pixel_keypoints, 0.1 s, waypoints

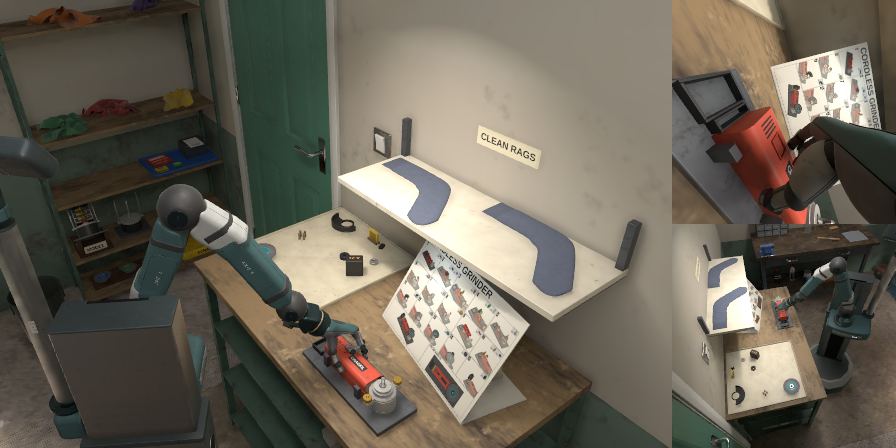R 42 351 1455, 31 94 16, 82 -34 47, 39, tips 15 10 124, 15 85 126, 6 43 74. Base. Camera 1139, -2 -84 -54

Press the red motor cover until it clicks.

R501639500509709503522698497t501511499i501486498m500500498 B500500500
